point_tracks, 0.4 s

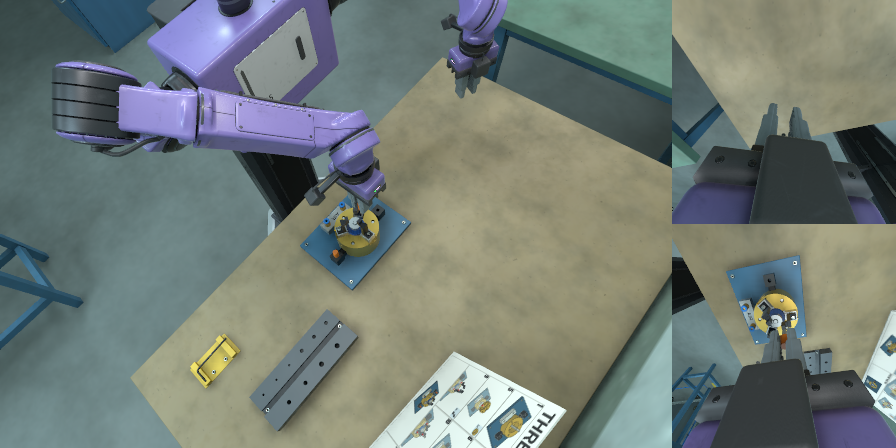R 52 -43 793, 15 42 90, 73 56 -38, 11. L 314 -327 952, 15 41 90, -92 38 -2, 20. Base. Camera 898, -15 -41 -90
0: (354.5, 169.4, 0.686)
1: (355.0, 197.6, 0.799)
2: (366.6, 205.8, 0.788)
10: (473.1, 47.2, 0.844)
11: (457.3, 90.7, 0.951)
12: (472.6, 84.5, 0.952)
base: (0.000, 0.000, 0.000)

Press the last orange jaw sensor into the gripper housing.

0: (370.2, 146.8, 0.726)
1: (370.8, 177.6, 0.837)
2: (378.1, 182.6, 0.829)
10: (473.1, 47.1, 0.844)
11: (457.3, 90.7, 0.951)
12: (472.5, 84.4, 0.952)
